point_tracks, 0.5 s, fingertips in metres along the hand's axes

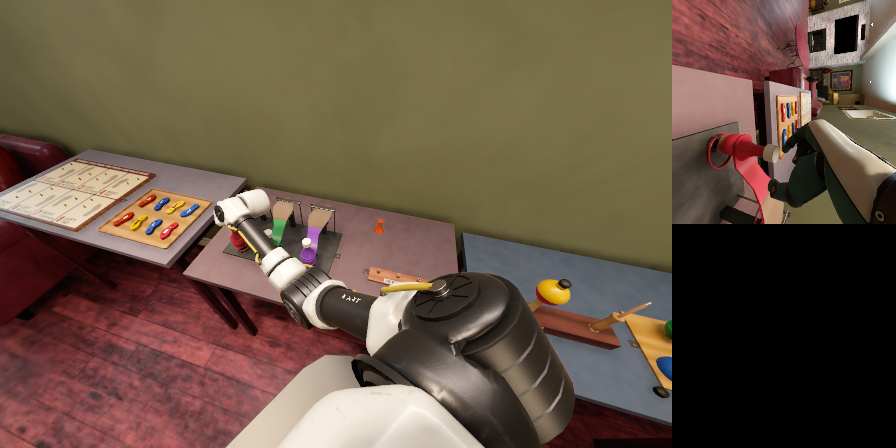R -357 -14 809, -16 4 99, -97 17 -17, 28, tips 15 17 124, 15 76 125, 7 44 74, -10 40 65, -22 40 58. Base. Head -44 46. Camera 758, 0 -69 -73
0: (222.5, 216.6, 0.691)
1: (240.6, 217.9, 0.813)
2: (226.4, 220.2, 0.805)
3 thumb: (0.015, 0.017, 0.124)
4 index: (0.015, 0.076, 0.125)
5 middle: (0.007, 0.044, 0.074)
6 ring: (-0.010, 0.040, 0.065)
7 little: (-0.022, 0.040, 0.058)
base: (0.000, 0.000, 0.000)
head: (-0.767, 0.808)

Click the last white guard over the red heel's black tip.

0: (228.6, 219.8, 0.705)
1: (245.4, 220.7, 0.827)
2: (231.6, 222.9, 0.819)
4 index: (0.015, 0.077, 0.125)
6 ring: (-0.010, 0.040, 0.066)
7 little: (-0.021, 0.039, 0.060)
head: (-0.765, 0.808)
